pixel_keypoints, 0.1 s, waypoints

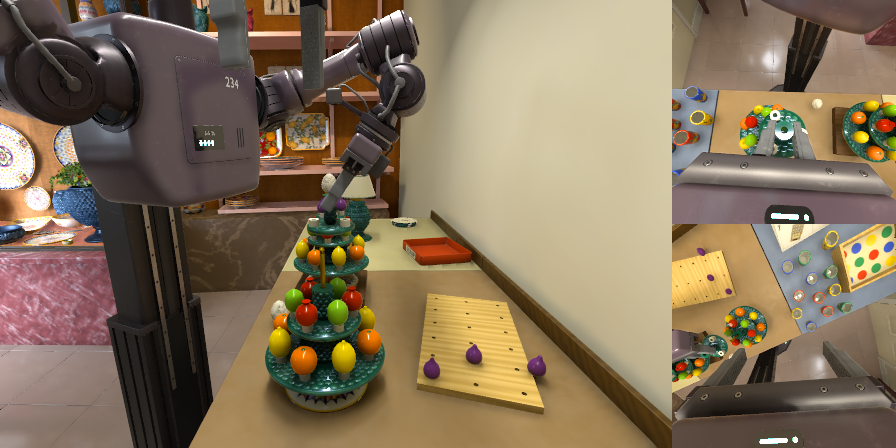R -48 -137 289, 2 97 25, -40 24 -89, 110. L -10 -38 568, -55 79 27, 11 -25 96, 22. Base. Camera 1290, -2 -97 -25

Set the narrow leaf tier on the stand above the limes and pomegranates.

R435087497 L525381452483475420482478455 B500500500
